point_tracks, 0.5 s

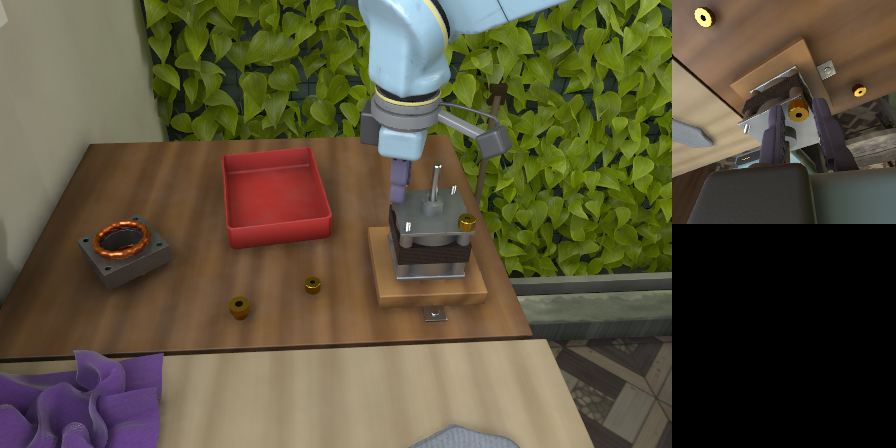R 69 -39 612, -1 78 63, 26 -61 75, 26. Camera 463, 1 -77 -63
0: (407.4, 86.2, 0.536)
1: (394.0, 199.9, 0.594)
2: (401.3, 176.5, 0.629)

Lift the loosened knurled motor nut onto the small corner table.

0: (396.9, 80.9, 0.544)
1: (369.1, 184.0, 0.616)
2: (409.2, 180.5, 0.622)
